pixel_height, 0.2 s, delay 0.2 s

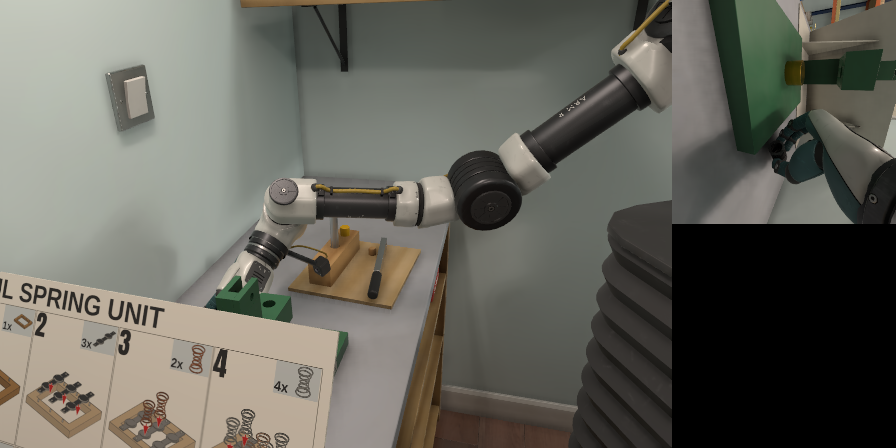R -209 494 661, -70 71 -10, 14 0 -99, 19, tips 15 29 124, 24 64 125, 6 62 125, -10 41 58, -21 40 52. Base. Camera 518, -2 42 91, 100 4 0

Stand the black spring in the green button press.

R212321054500500500486t501512497i499494498m500495498r500501498l500500499 B500500500
